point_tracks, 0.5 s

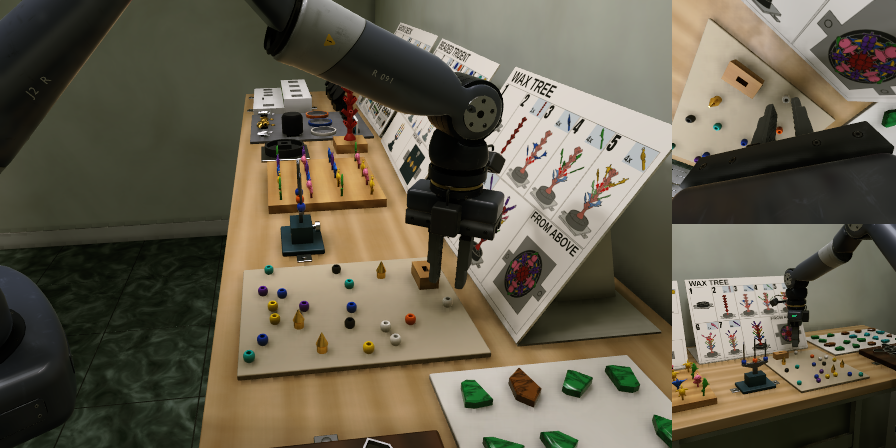R 148 68 709, 1 91 42, 89 19 -42, 24. Base. Camera 420, -1 -90 -43
0: (454.7, 189.6, 0.658)
1: (430.9, 270.2, 0.718)
2: (463.3, 277.8, 0.700)
base: (0.000, 0.000, 0.000)

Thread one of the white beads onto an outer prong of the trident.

0: (457.4, 202.6, 0.661)
1: (433.3, 281.5, 0.722)
2: (465.6, 289.4, 0.703)
